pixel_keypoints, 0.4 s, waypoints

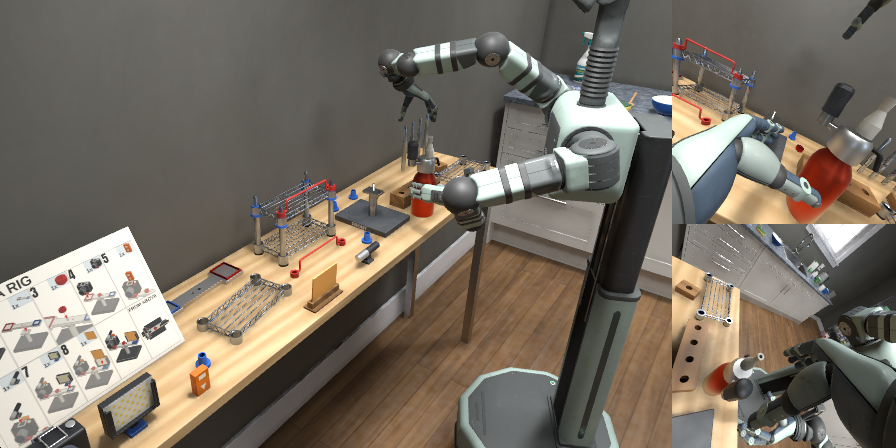R 247 -325 1762, -2 87 50, 99 -6 14, 81, tips 12 -10 103, 18 89 104, 4 89 105, -10 88 102. L 287 -116 1778, 4 -24 97, 100 4 -3, 81, tips 13 10 103, 17 -89 104, 3 -90 106, -10 -90 102. Base. Camera 914, 1 -87 -49

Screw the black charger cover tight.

R582283501563341500595340500t500499500i500500500m500501500r500502500 L596453501t500500500i500501500m500500500r500500500
